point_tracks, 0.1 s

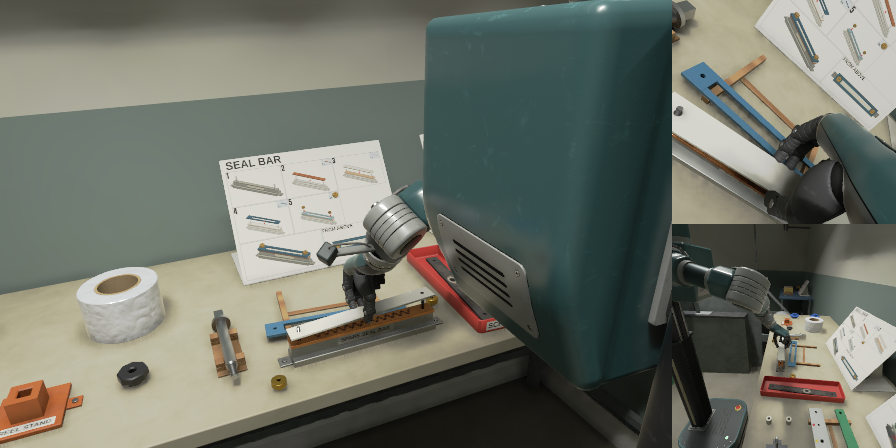R 48 154 836, 8 92 37, -37 -32 87, 28, tips 15 26 124, 23 69 125, 6 69 125, -10 42 56, -22 42 51. Camera 526, -5 -93 -37
0: (357.6, 248.3, 0.792)
1: (367.5, 315.2, 0.815)
2: (356.1, 302.3, 0.858)
3: (0.015, 0.026, 0.124)
4: (0.023, 0.069, 0.125)
5: (0.006, 0.069, 0.125)
6: (-0.010, 0.042, 0.056)
7: (-0.022, 0.042, 0.051)

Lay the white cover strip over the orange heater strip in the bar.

0: (358.6, 248.8, 0.793)
1: (365.5, 313.9, 0.822)
2: (357.5, 304.9, 0.852)
3: (0.017, 0.048, 0.117)
4: (0.023, 0.058, 0.122)
5: (0.005, 0.057, 0.121)
6: (-0.010, 0.042, 0.057)
7: (-0.021, 0.041, 0.051)
